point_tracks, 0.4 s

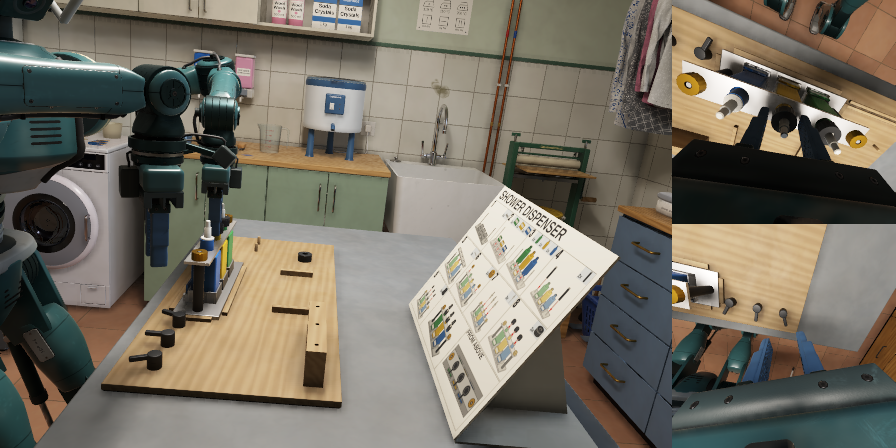R -239 37 705, -10 96 25, 44 27 -86, 35. L -230 3 1007, -10 96 26, -15 -27 95, 42. Base. Camera 426, 10 -96 -26
0: (156.6, 161.3, 0.675)
1: (152.3, 244.7, 0.728)
2: (158.5, 257.6, 0.681)
10: (216.7, 161.8, 0.975)
11: (215.0, 220.0, 1.036)
12: (212.9, 229.1, 0.977)
base: (0.000, 0.000, 0.000)

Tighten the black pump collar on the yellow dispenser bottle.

0: (156.6, 161.5, 0.675)
1: (152.4, 244.9, 0.728)
2: (158.5, 257.8, 0.681)
10: (216.6, 161.7, 0.975)
11: (200.9, 221.1, 1.019)
12: (227.1, 227.8, 0.994)
